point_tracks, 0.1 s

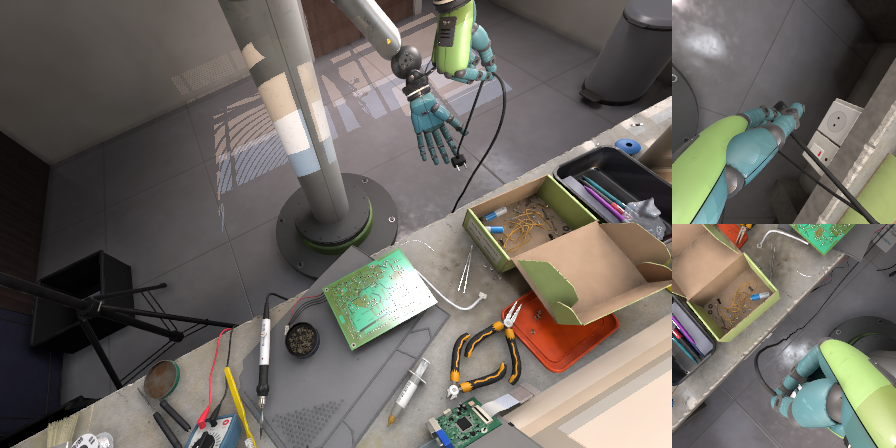R 270 -270 538, 81 10 58, -35 87 34, 0, tips 16 43 124, 17 52 126, 7 45 63, -10 43 56, -22 42 51. L 274 -196 748, 23 89 -39, -43 -27 -86, 28, tips 68 -88 87, 33 -124 113, 5 -138 116, -21 -130 111, -46 -109 96. Camera 1150, -18 -51 -84
0: (446.8, 40.4, 0.469)
1: (490.4, 64.9, 0.535)
2: (484.4, 76.6, 0.542)
3: (0.016, 0.043, 0.124)
4: (0.017, 0.052, 0.126)
5: (0.007, 0.045, 0.063)
6: (-0.010, 0.043, 0.056)
7: (-0.022, 0.042, 0.051)
10: (428.9, 107.1, 0.795)
11: (444.8, 138.3, 0.727)
12: (447.1, 148.0, 0.769)
13: (0.068, -0.088, 0.087)
14: (0.033, -0.124, 0.113)
15: (0.005, -0.138, 0.116)
16: (-0.021, -0.130, 0.111)
17: (-0.046, -0.109, 0.096)

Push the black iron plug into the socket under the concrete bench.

0: (446.9, 38.5, 0.466)
1: (490.7, 63.3, 0.532)
2: (484.7, 75.2, 0.539)
3: (0.019, 0.073, 0.109)
4: (0.023, 0.020, 0.108)
6: (-0.011, 0.042, 0.056)
10: (428.3, 107.8, 0.798)
11: (444.1, 138.1, 0.727)
12: (446.4, 149.4, 0.776)
13: (0.069, -0.088, 0.086)
14: (0.029, -0.141, 0.099)
15: (0.005, -0.138, 0.117)
17: (-0.046, -0.110, 0.096)
